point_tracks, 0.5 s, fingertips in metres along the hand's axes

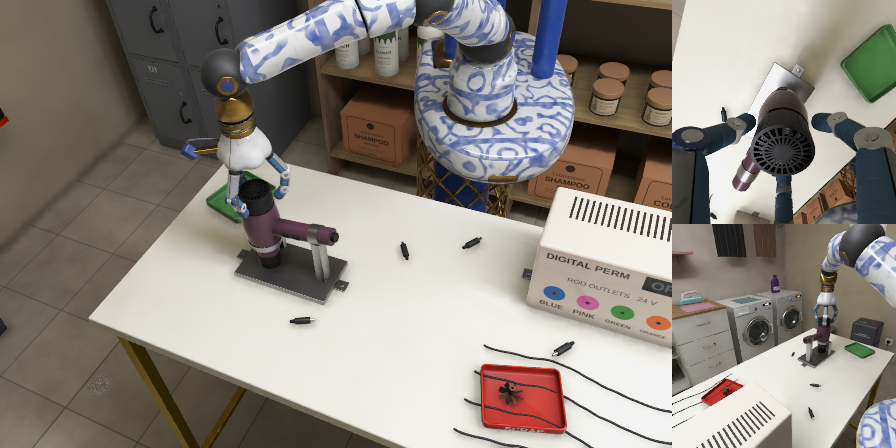R -145 -52 1116, 9 69 71, 41 -68 61, 66, tips 0 -41 146, 36 20 147, -35 20 146. Base. Camera 935, -9 -70 -71
0: (241.2, 141.6, 1.030)
1: (242.2, 210.2, 1.090)
2: (265.8, 179.1, 1.142)
3 thumb: (0.000, -0.041, 0.146)
4 index: (0.036, 0.020, 0.147)
5 middle: (-0.035, 0.020, 0.146)
base: (0.000, 0.000, 0.000)

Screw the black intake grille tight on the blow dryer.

0: (241.4, 141.5, 1.030)
1: (267.1, 206.8, 1.090)
2: (241.9, 182.3, 1.141)
4 index: (0.036, 0.021, 0.147)
